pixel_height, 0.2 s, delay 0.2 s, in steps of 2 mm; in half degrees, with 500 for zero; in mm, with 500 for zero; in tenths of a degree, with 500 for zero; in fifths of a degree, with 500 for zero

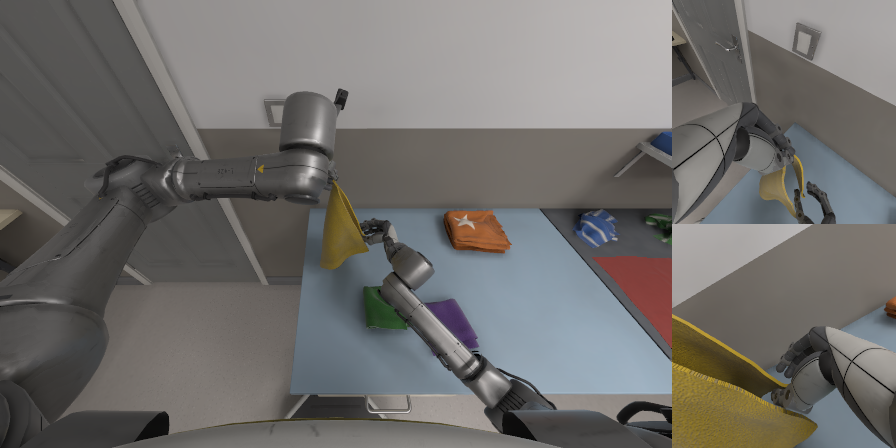R 84 566 474, -77 46 45, 50 -1 87, 26, tips 15 30 134, 25 71 135, 7 72 135, -12 72 132. L -9 330 450, 53 78 33, 78 -31 -54, 0, tips 18 -48 134, 25 -57 135, 7 -56 135, -11 -51 131. Base. Head 0 48. Camera 1498, 0 75 67, 100 0 0

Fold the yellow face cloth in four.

R361232463500500500501t500500500i500500500m500500500r500500500 L331176584t502483493i497511496m499506497r500499500 B500500500
